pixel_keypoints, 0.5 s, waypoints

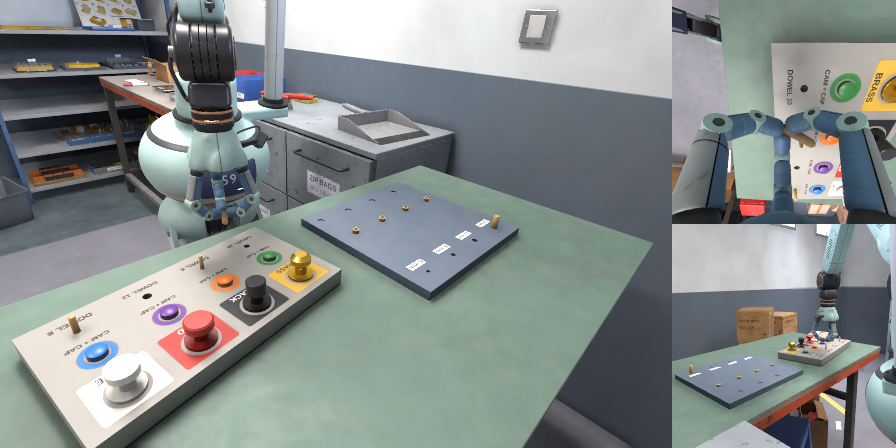R -189 -12 632, -4 88 47, 38 45 -81, 4, tips 0 -9 130, 11 4 131, -9 3 131. Base. Camera 383, 4 -88 -47

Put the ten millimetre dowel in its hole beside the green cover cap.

R379375492387476490388483496t500501499i492499496m508500496
